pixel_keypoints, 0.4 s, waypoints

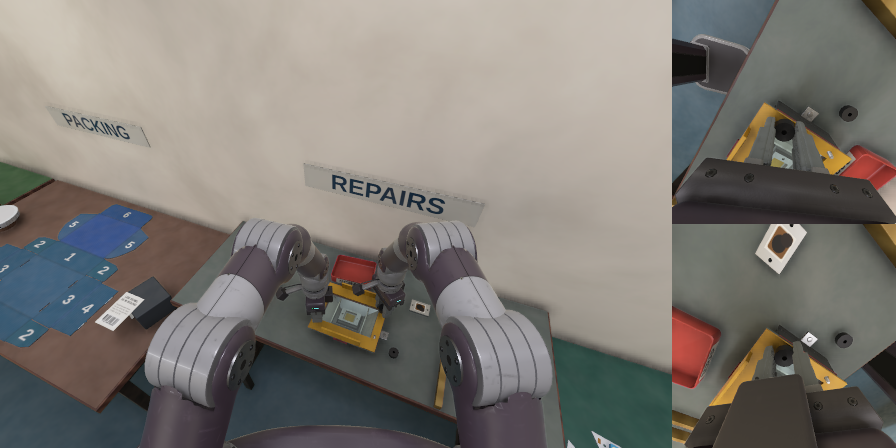R 141 249 889, 0 72 69, 44 62 -65, 26. L -55 260 877, 0 72 69, -5 -69 72, 27. Base. Camera 1842, 0 -72 -69

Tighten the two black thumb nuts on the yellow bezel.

R551589500545620492547628509 L478596501481626490479635512 B500500500
